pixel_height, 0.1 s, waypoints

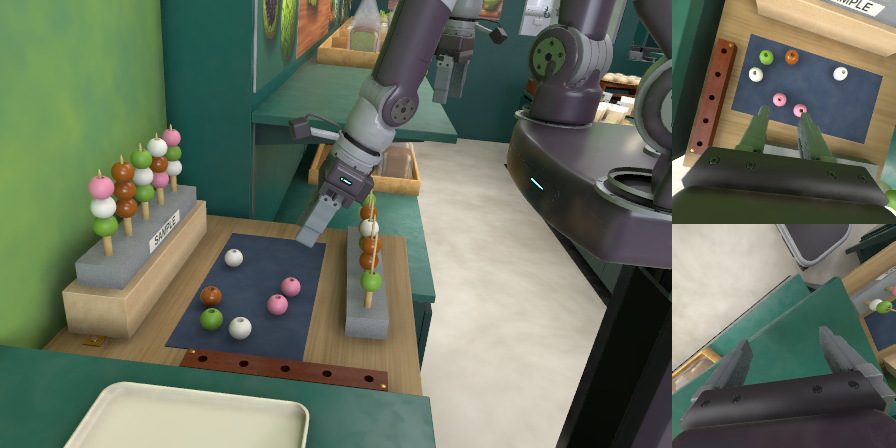R 262 191 1127, 0 100 0, -50 0 -87, 94. L -14 329 687, -43 90 -1, -2 0 100, 42. Base. Camera 450, 4 42 91, 100 -9 0

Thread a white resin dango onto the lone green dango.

R447093259 L279240112500506501500 B500500500
